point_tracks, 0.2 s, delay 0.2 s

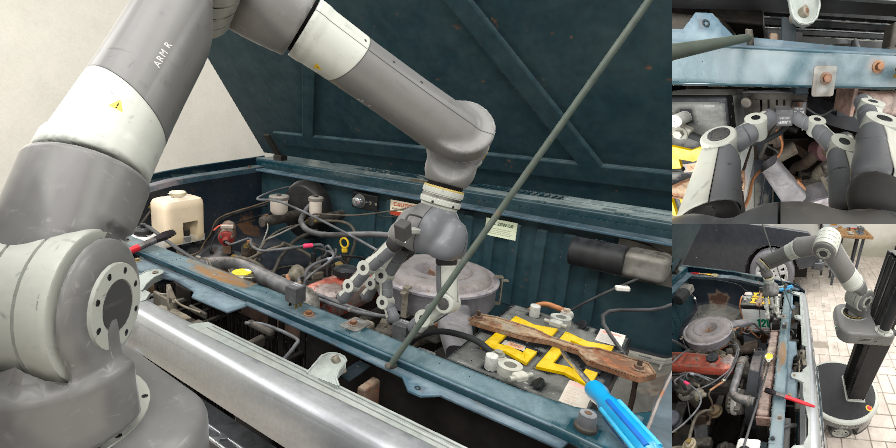R 106 141 726, -26 95 15, -74 -30 61, 19, tips 0 -22 175, 30 99 175, 0 21 178, -30 95 176. Camera 1228, 4 -97 -25
0: (427.1, 240.7, 0.707)
1: (415.5, 320.6, 0.714)
2: (394.2, 310.0, 0.737)
3: (0.000, -0.022, 0.175)
4: (0.030, 0.099, 0.175)
5: (0.000, 0.021, 0.178)
6: (-0.030, 0.095, 0.176)

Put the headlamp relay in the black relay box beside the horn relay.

0: (426.4, 246.0, 0.708)
1: (410.8, 323.7, 0.719)
2: (397.5, 316.9, 0.734)
3: (0.000, -0.013, 0.172)
4: (0.030, 0.100, 0.174)
5: (0.000, 0.008, 0.173)
